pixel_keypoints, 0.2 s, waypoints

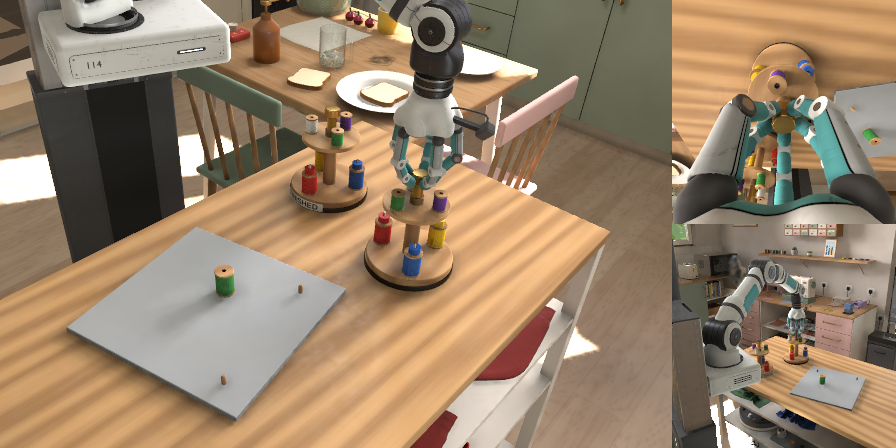R 138 -80 1087, -5 81 59, -100 -7 1, 24, tips 0 -20 146, 19 -7 147, 12 15 147, -12 16 147, -20 -6 146. Base. Camera 754, 5 -81 -59

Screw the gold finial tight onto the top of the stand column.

R592327500592428498574423502t500508496i488505493m492490494r508490494l510503495 B500500500
